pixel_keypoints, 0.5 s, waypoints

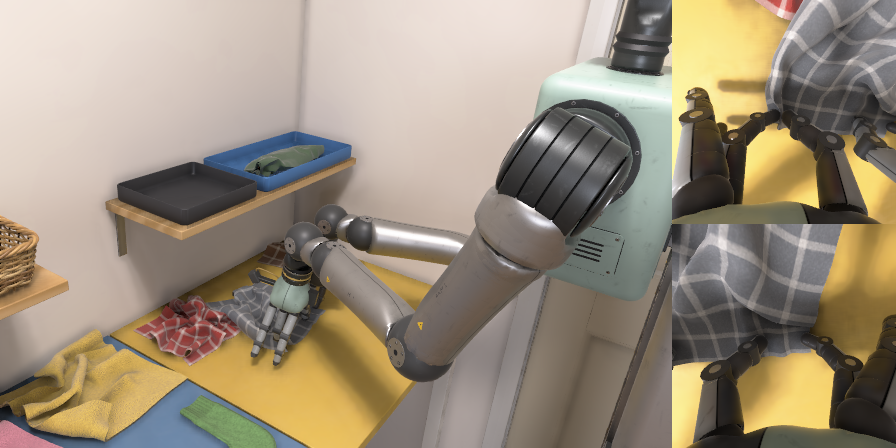R -58 199 1342, -21 87 44, 42 -33 85, 38, tips 0 -28 145, 23 102 129, 0 27 146, -23 102 129. L -114 231 1217, -22 85 48, 33 -40 85, 0, tips 0 6 145, 23 -88 141, 0 -12 147, -23 -78 145. Base. Camera 1549, 8 -91 -41

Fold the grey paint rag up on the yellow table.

R485562501471631506479620495t500511500i500500500m500492500r500500501 L457594500447657498445663502t500489495i500499499m500518492r500501500 B500500500
